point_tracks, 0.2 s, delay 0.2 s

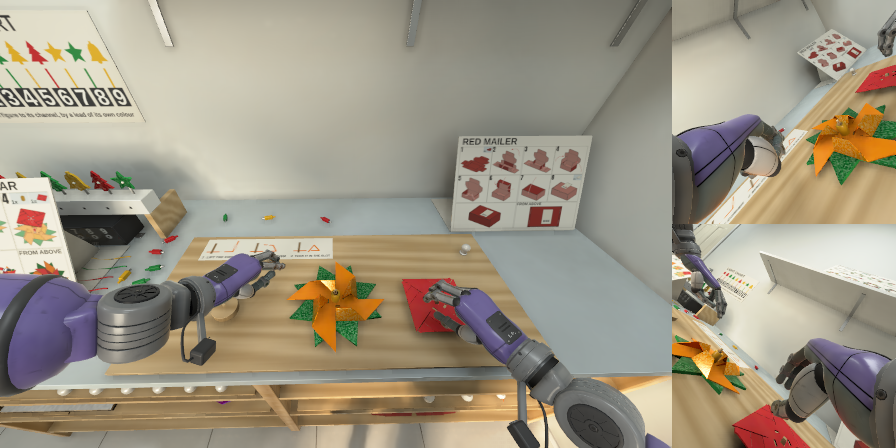R 200 165 447, -30 14 94, -37 -93 2, 24, tips 15 28 125, 24 66 125, 7 66 125, -10 40 66. L -153 137 474, 16 51 85, -43 81 -41, 13, tips 27 -78 96, 23 -106 124, 7 -106 126, -10 -40 66. Base. Head 0 41. Camera 513, 0 -76 -65
0: (493.4, 322.2, 0.334)
1: (439.2, 316.0, 0.446)
2: (430.9, 295.6, 0.447)
3: (0.015, 0.028, 0.125)
4: (0.024, 0.066, 0.125)
5: (0.007, 0.066, 0.125)
6: (-0.010, 0.040, 0.066)
10: (231.5, 268.2, 0.373)
11: (258.2, 294.7, 0.468)
12: (266.8, 280.5, 0.481)
13: (0.027, -0.078, 0.096)
14: (0.023, -0.106, 0.124)
15: (0.007, -0.106, 0.126)
16: (-0.010, -0.040, 0.066)
base: (0.000, 0.000, 0.000)
head: (0.001, 0.712)

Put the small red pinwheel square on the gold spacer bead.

0: (529.0, 348.9, 0.327)
1: (463.0, 325.1, 0.444)
2: (458.8, 304.7, 0.440)
3: (0.015, 0.027, 0.125)
6: (-0.010, 0.040, 0.065)
10: (231.7, 268.2, 0.373)
11: (258.3, 294.7, 0.468)
12: (266.9, 280.5, 0.481)
14: (0.024, -0.106, 0.124)
16: (-0.010, -0.040, 0.065)
